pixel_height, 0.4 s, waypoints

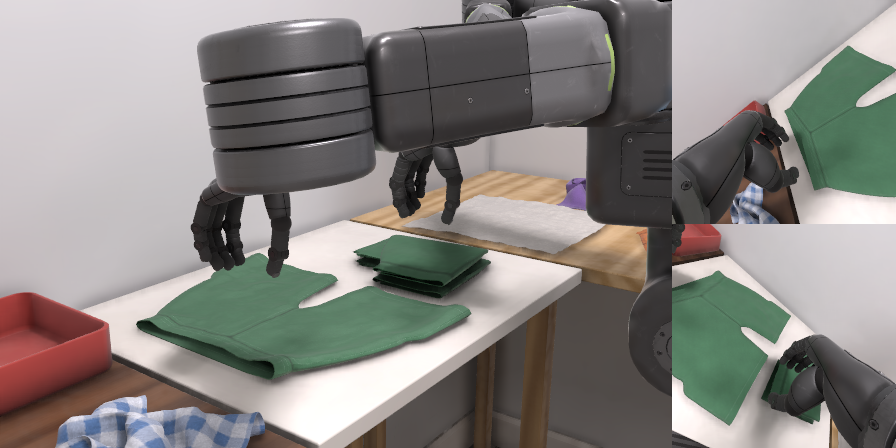R 120 270 1015, 0 100 0, -81 0 59, 48, tips 15 16 124, 21 78 125, 4 79 125, -12 79 122, -27 81 109. L -96 276 830, 0 100 0, 80 0 -60, 42, tips 15 -18 124, 21 -75 125, 4 -76 125, -12 -76 122, -27 -78 109. Base. Camera 408, 0 27 96, 100 1 0

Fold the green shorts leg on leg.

R436276061500503501501t500500500i500500499m500500499r500500500l500500500 L265322061500503500501t500501501i500500500m500500500r500500500l500501500 B500500500
